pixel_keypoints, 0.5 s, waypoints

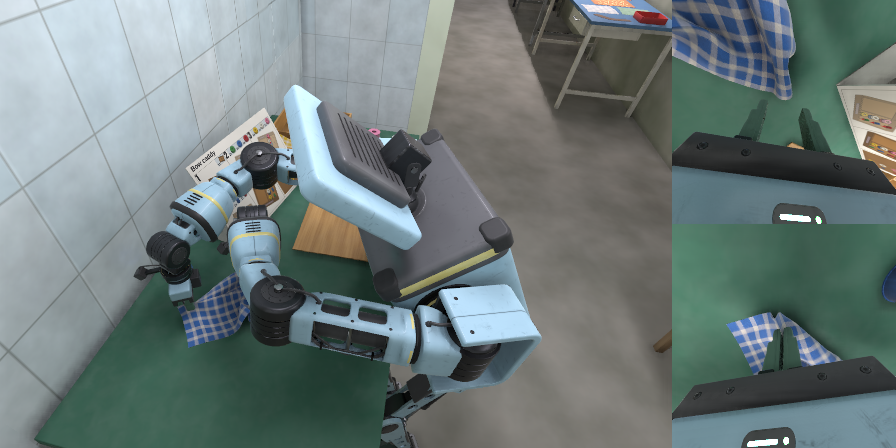R -384 212 1018, -2 74 68, -31 -65 70, 2. L -226 101 1111, -12 53 84, -30 -82 48, 45. Base. Camera 912, 3 -73 -68

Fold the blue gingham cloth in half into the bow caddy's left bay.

R334577494346624497346618492 L410522477412548475417579461 B500500500
